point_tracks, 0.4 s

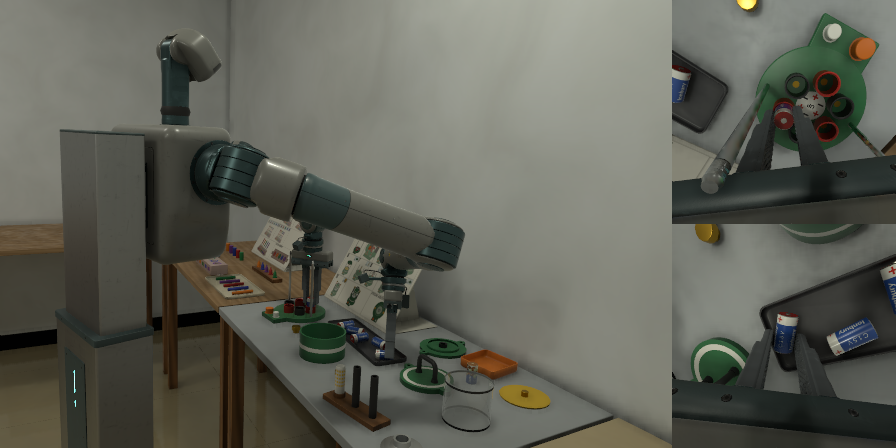R 143 346 1423, -7 99 -13, 9 14 99, 31. L -82 248 1739, -4 99 16, -92 -10 38, 25. Base. Camera 1348, 4 -99 -16
0: (391.0, 306.8, 1.439)
1: (388.4, 353.0, 1.398)
2: (388.2, 351.1, 1.448)
10: (311.2, 263.0, 1.720)
11: (303.9, 297.6, 1.748)
12: (316.3, 299.8, 1.731)
base: (0.000, 0.000, 0.000)

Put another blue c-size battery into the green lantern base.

0: (390.9, 306.8, 1.439)
1: (388.2, 352.4, 1.413)
2: (388.2, 351.7, 1.433)
10: (311.4, 263.3, 1.719)
11: (301.8, 297.5, 1.751)
12: (318.3, 300.4, 1.728)
